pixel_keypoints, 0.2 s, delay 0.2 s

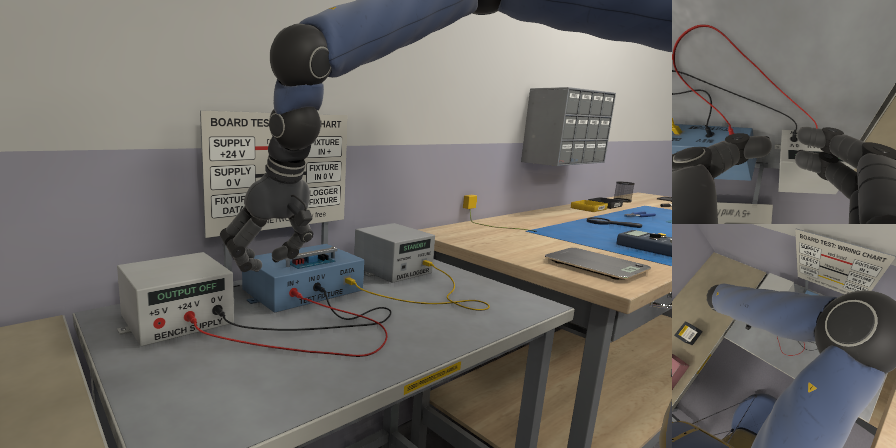R -129 67 818, -25 82 51, -81 10 -58, 28, tips 0 -26 158, 15 24 160, -15 25 160. Base. Camera 437, 3 -97 -23

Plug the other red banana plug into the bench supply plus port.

R460455486457534493433540493t500500500i500500500m500500500 B500500500
